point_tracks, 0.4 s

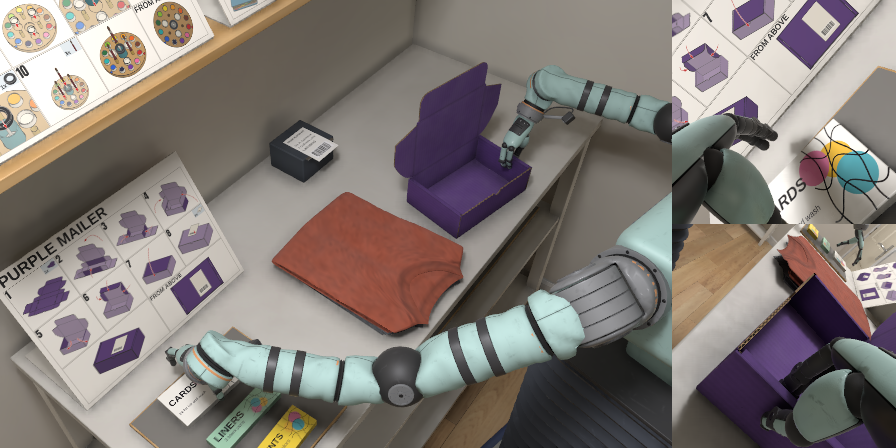R 422 -147 1642, 1 69 72, -77 47 -44, 3, tips 12 30 104, 17 46 105, 7 46 105. L -250 280 1236, 1 69 72, 76 47 -46, 81, tips 13 20 98, 18 -99 99, 3 -99 100. Base. Camera 1140, 0 -69 -72
0: (518.7, 122.5, 1.555)
1: (512.6, 160.0, 1.647)
2: (506.4, 164.1, 1.637)
3: (0.012, 0.030, 0.104)
4: (0.017, 0.046, 0.105)
5: (0.007, 0.046, 0.105)
10: (186.8, 339.5, 1.150)
11: (216.4, 393.2, 1.213)
12: (179.6, 361.7, 1.259)
13: (0.013, 0.020, 0.098)
14: (0.018, -0.099, 0.099)
15: (0.003, -0.099, 0.100)
base: (0.000, 0.000, 0.000)

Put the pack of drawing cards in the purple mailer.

0: (518.6, 122.5, 1.554)
1: (512.1, 160.3, 1.646)
2: (506.7, 163.9, 1.637)
3: (0.017, 0.068, 0.081)
4: (0.016, 0.021, 0.090)
5: (0.004, 0.037, 0.100)
10: (187.7, 350.1, 1.172)
11: (216.6, 402.3, 1.235)
12: (180.4, 371.0, 1.281)
13: (0.013, 0.015, 0.100)
14: (0.018, -0.093, 0.102)
15: (0.003, -0.094, 0.102)
